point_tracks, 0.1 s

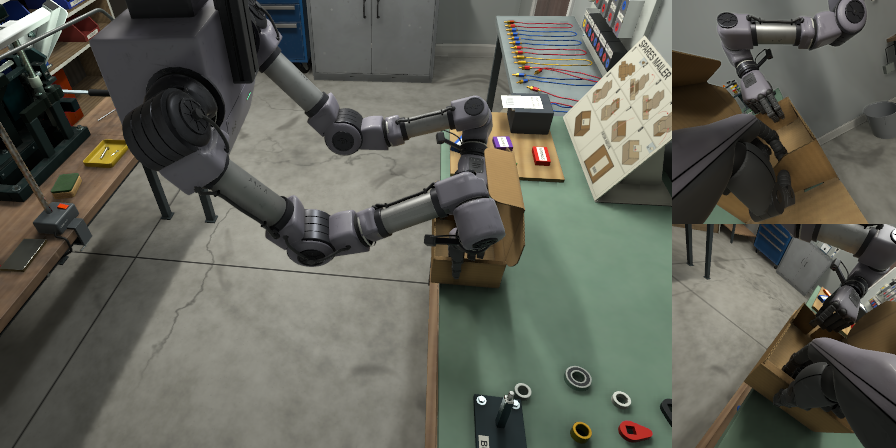R 256 100 1023, 4 82 57, 16 -57 80, 10, tips 15 44 125, 23 69 125, 5 69 124, -12 43 54, -28 41 51. L 295 -31 1174, -11 87 47, 10 -46 88, 0, tips 15 -36 108, 21 -50 109, 5 -45 63, -12 -43 56, -28 -40 50. Base. Camera 1660, -5 -74 -67
0: (461.3, 224.1, 0.954)
1: (455.6, 274.9, 1.011)
2: (455.0, 265.6, 1.035)
3: (0.015, 0.044, 0.125)
4: (0.023, 0.069, 0.125)
5: (0.005, 0.069, 0.124)
6: (-0.012, 0.043, 0.054)
7: (-0.028, 0.041, 0.051)
10: (468.1, 164.6, 1.117)
11: (455.7, 208.6, 1.182)
12: (456.6, 212.2, 1.165)
13: (0.015, -0.036, 0.108)
14: (0.021, -0.050, 0.109)
15: (0.005, -0.045, 0.063)
16: (-0.012, -0.043, 0.056)
17: (-0.028, -0.040, 0.050)
base: (0.000, 0.000, 0.000)

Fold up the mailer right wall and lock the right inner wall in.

0: (459.4, 229.1, 0.968)
1: (453.0, 277.2, 1.029)
2: (452.6, 271.1, 1.045)
3: (0.016, 0.059, 0.120)
5: (0.005, 0.067, 0.124)
6: (-0.012, 0.043, 0.056)
10: (466.8, 165.8, 1.122)
11: (454.2, 209.6, 1.187)
12: (455.2, 213.2, 1.169)
13: (0.017, -0.042, 0.106)
14: (0.020, -0.042, 0.104)
15: (0.005, -0.044, 0.063)
